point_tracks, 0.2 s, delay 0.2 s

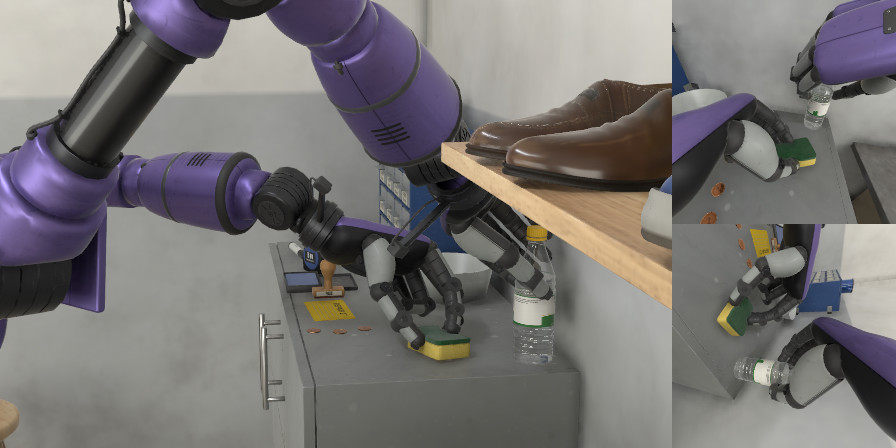R 304 88 1615, 71 66 26, -17 -20 97, 54, tips 27 43 217, 36 124 220, 7 123 219, -22 118 213, -48 122 191. L 160 173 1700, 38 85 -36, -85 17 -50, 40, tips 28 -44 219, 42 -109 219, 11 -113 220, -17 -71 114, -37 -69 103. Camera 1350, -1 -98 -20
0: (477.2, 228.6, 1.584)
1: (536.7, 285.0, 1.579)
2: (520.3, 273.2, 1.650)
3: (0.027, 0.043, 0.217)
4: (0.036, 0.124, 0.220)
5: (0.007, 0.123, 0.219)
6: (-0.022, 0.118, 0.213)
7: (-0.048, 0.122, 0.191)
10: (402.7, 264.7, 1.743)
11: (417.2, 331.7, 1.685)
12: (446.5, 323.8, 1.715)
13: (0.028, -0.044, 0.219)
14: (0.042, -0.109, 0.219)
15: (0.011, -0.113, 0.220)
16: (-0.017, -0.071, 0.114)
17: (-0.037, -0.069, 0.103)

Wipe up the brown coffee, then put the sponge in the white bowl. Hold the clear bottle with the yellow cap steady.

0: (477.0, 228.2, 1.584)
1: (534.9, 283.4, 1.586)
2: (521.7, 274.0, 1.643)
3: (0.027, 0.059, 0.214)
4: (0.036, 0.112, 0.217)
5: (0.007, 0.118, 0.218)
6: (-0.022, 0.119, 0.213)
10: (396.9, 267.5, 1.733)
11: (416.6, 333.7, 1.679)
12: (438.6, 327.1, 1.703)
13: (0.027, -0.049, 0.218)
14: (0.041, -0.109, 0.220)
15: (0.011, -0.110, 0.219)
